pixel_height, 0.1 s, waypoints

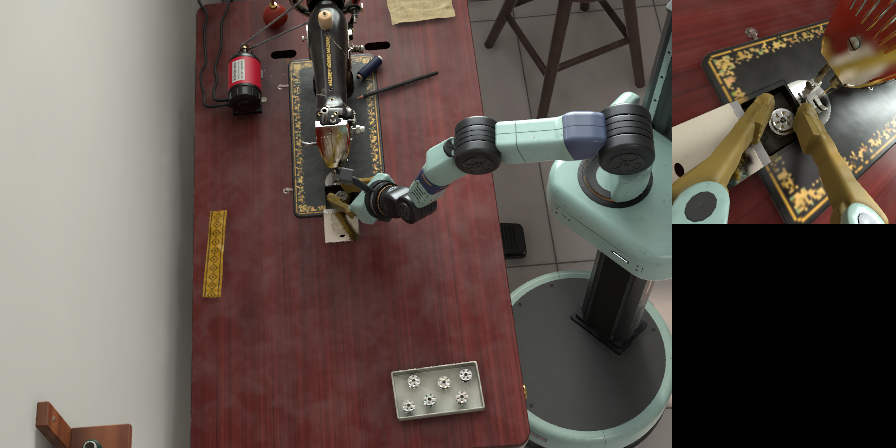R -121 1762 1084, -60 62 51, 62 -4 79, 21. Camera 1773, -6 86 50, 100 7 0

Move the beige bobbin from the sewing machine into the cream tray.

R341193009499501499500
